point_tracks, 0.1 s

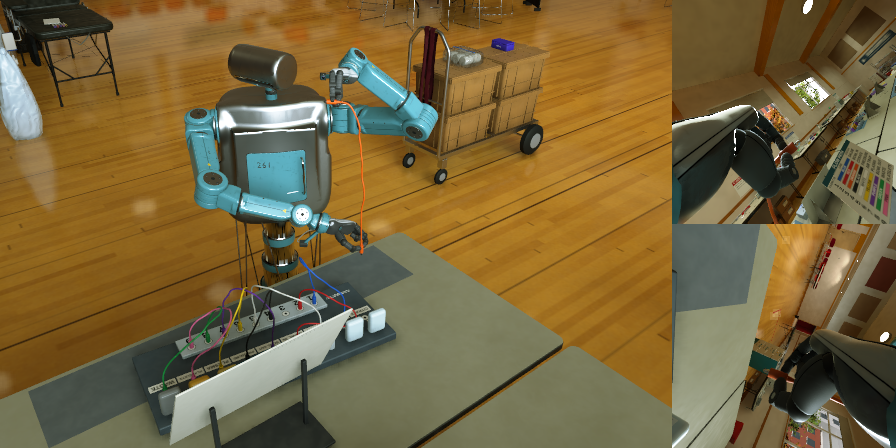R 88 75 1814, 68 68 -26, 65 -40 65, 1, tips 18 33 107, 19 56 108, 7 44 65. L -7 -325 1592, -15 95 -27, 13 29 95, 1, tips 18 -34 106, 19 -56 108, 7 -45 62. Base. Camera 1244, 0 -85 -53
0: (336.8, 220.9, 1.845)
1: (361.2, 248.8, 1.807)
2: (365.5, 245.8, 1.821)
3: (0.018, 0.033, 0.107)
4: (0.019, 0.056, 0.108)
5: (0.007, 0.044, 0.065)
10: (339.1, 64.5, 1.625)
11: (333.0, 105.2, 1.602)
12: (331.9, 101.3, 1.582)
13: (0.018, -0.034, 0.106)
14: (0.019, -0.056, 0.108)
15: (0.007, -0.045, 0.062)
base: (0.000, 0.000, 0.000)

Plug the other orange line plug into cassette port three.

0: (335.6, 220.8, 1.845)
1: (360.0, 248.7, 1.807)
2: (364.0, 245.9, 1.820)
3: (0.019, 0.042, 0.102)
4: (0.021, 0.046, 0.102)
5: (0.007, 0.044, 0.063)
10: (338.2, 64.9, 1.625)
11: (331.8, 105.4, 1.602)
12: (330.8, 101.8, 1.583)
13: (0.018, -0.040, 0.103)
14: (0.020, -0.049, 0.104)
